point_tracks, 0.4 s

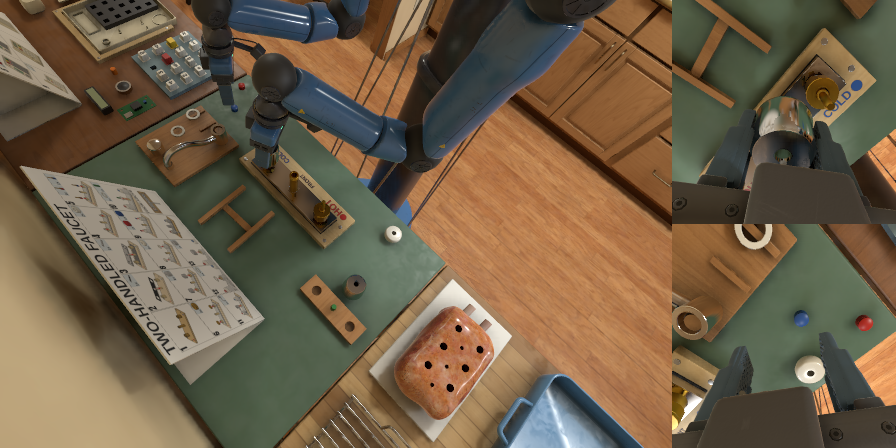R -279 -346 908, -13 40 91, -13 -92 38, 62. L -154 -162 793, -23 38 90, 28 -86 43, 50. Base. Camera 1702, 13 -40 -91
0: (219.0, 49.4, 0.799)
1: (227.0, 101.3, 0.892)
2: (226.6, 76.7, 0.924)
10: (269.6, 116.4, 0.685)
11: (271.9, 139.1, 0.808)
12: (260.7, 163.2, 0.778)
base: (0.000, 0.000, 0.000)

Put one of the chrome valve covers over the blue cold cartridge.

10: (265.9, 97.8, 0.708)
11: (269.9, 124.8, 0.829)
12: (260.5, 144.5, 0.803)
